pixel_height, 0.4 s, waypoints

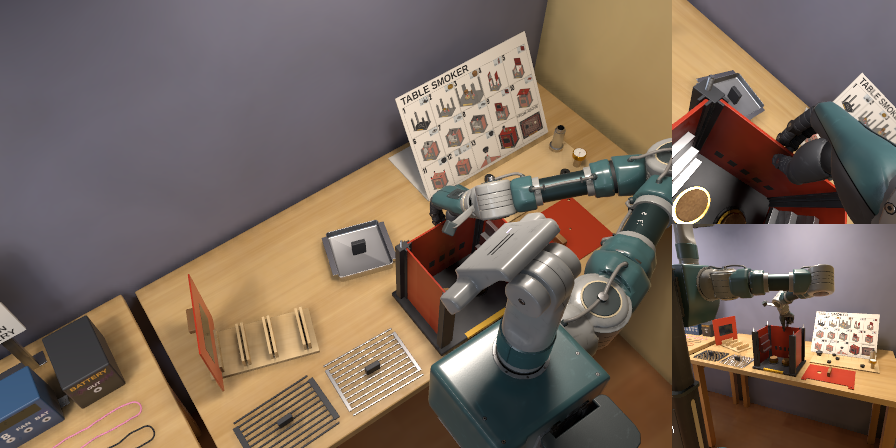R 134 1267 902, -5 100 3, -61 -6 79, 0, tips 15 40 124, 23 53 125, 5 52 125, -10 40 59, -21 38 54. Base. Camera 1477, -7 81 59, 100 9 0

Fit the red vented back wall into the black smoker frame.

R443224213500500500503t500497500i500503500m501503500r500500500l501500500 B500500500
